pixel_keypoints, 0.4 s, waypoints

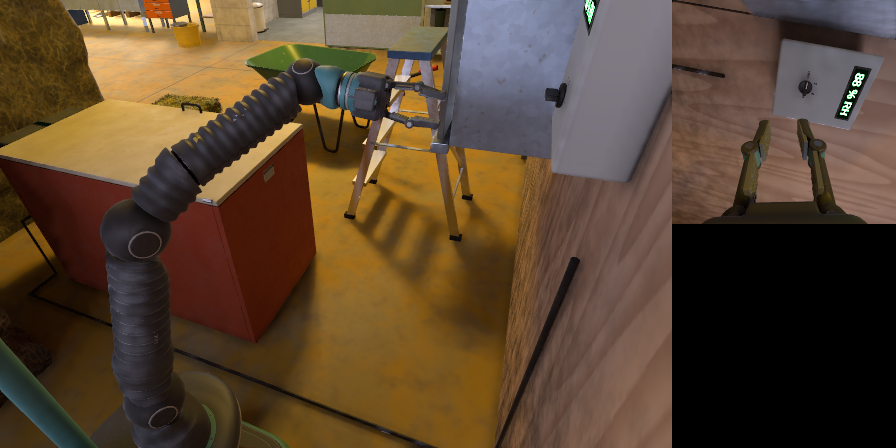R 162 -190 676, 93 28 -25, 13 -87 -48, 34. Camera 1420, -5 -79 -61

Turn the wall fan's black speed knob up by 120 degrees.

R584297452656335442664278424
